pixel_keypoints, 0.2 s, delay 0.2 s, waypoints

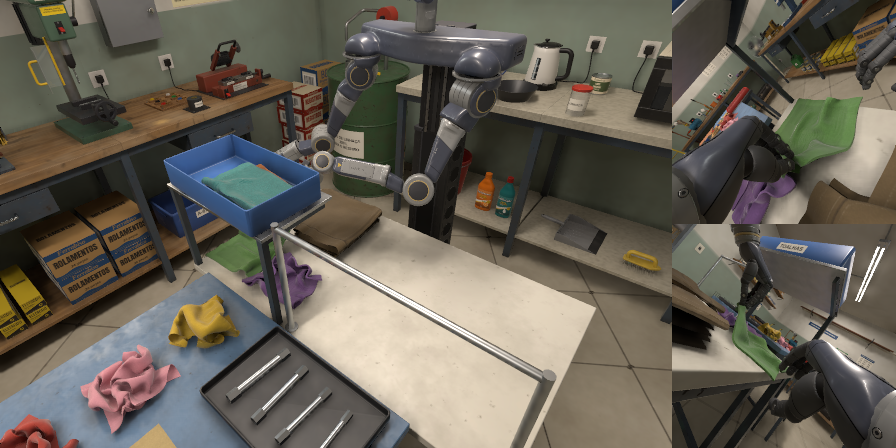R -308 -39 1494, 0 98 -18, -7 -18 -98, 45, tips 15 17 125, 22 77 126, 4 77 125, -12 77 122, -28 78 110. L -170 -7 1304, -11 89 44, 93 -6 36, 0, tips 16 -39 125, 22 -53 126, 2 -50 125, -13 -47 121, -28 -49 110. Base. Camera 845, -5 -81 -58

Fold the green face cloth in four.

R417448483418497483413493482t501500500i500500500m498501501r500501500l500500500 L450445500451495500445495500t505457475i497525488m503509495r500499500l500500500 B500501500
